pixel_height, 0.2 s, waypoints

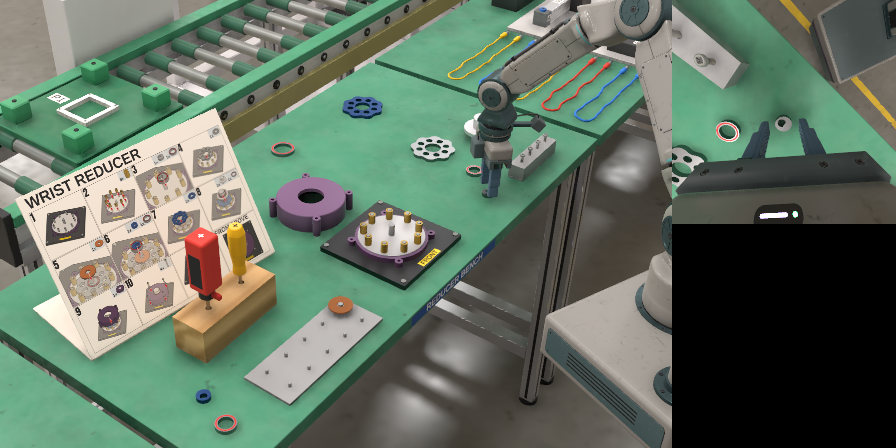R 317 1125 1670, 0 100 -1, 15 -1 -99, 42. Base. Camera 1152, 0 59 81, 100 0 0

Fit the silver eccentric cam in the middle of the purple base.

R487188015500496500500 B500500500
